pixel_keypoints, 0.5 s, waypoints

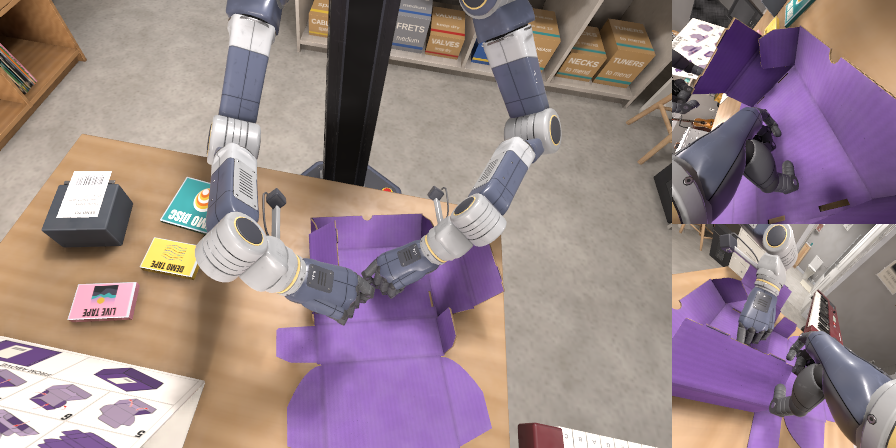R 2 128 625, 8 52 85, 99 5 -13, 25, tips 16 19 106, 16 76 108, 6 44 74, -10 41 66, -21 39 60. L 111 123 766, -5 63 78, 98 -10 15, 26, tips 16 -18 106, 16 -75 107, 6 -43 75, -10 -40 66, -22 -39 59. Base. Camera 1475, 5 -50 -86

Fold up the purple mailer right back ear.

R432639431434669444465673442t500499501i500500500m500500500r500500500l500500499 L562544524562588521543593523t504500502i501505503m500500500r500500500l500500500 B500500500
